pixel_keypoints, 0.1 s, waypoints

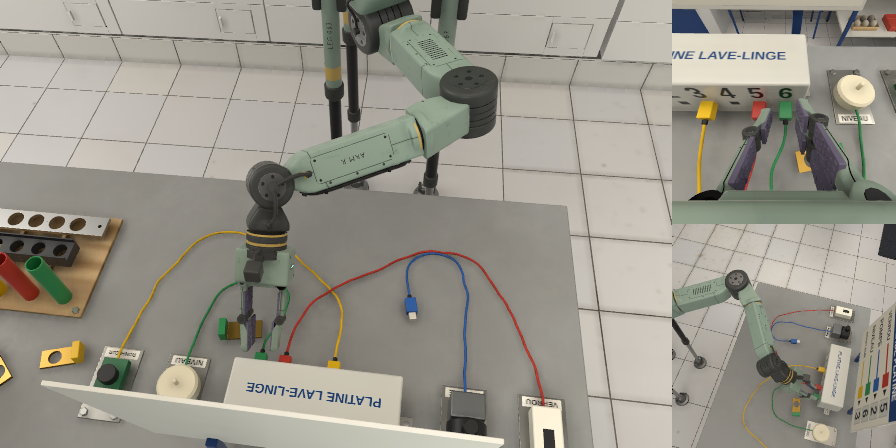R -118 181 926, -7 98 17, -99 -9 12, 31. Camera 928, -5 -58 -81

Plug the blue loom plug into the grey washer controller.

R446531500459644500425637501
